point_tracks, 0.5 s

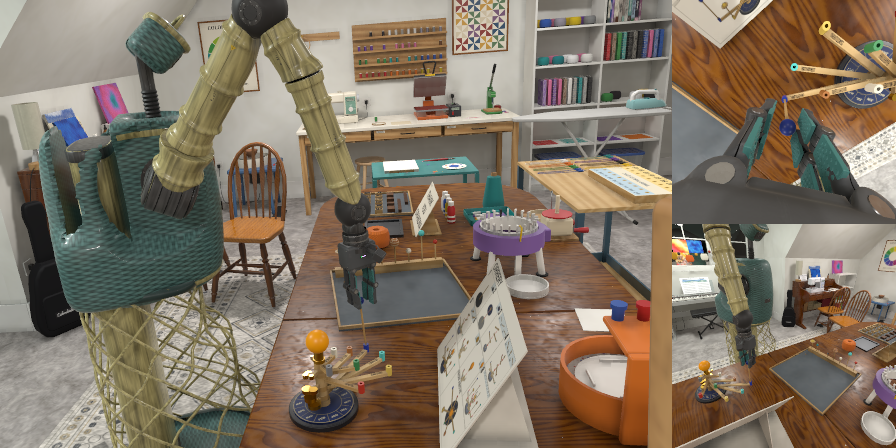R 64 182 1362, 11 94 31, -87 24 -43, 32. Base. Camera 1560, -8 -94 -32
0: (356.1, 251.1, 1.325)
1: (369.4, 292.6, 1.374)
2: (351.9, 298.7, 1.351)
base: (0.000, 0.000, 0.000)

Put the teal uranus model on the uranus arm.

0: (357.1, 234.9, 1.327)
1: (371.5, 276.5, 1.377)
2: (351.7, 283.2, 1.351)
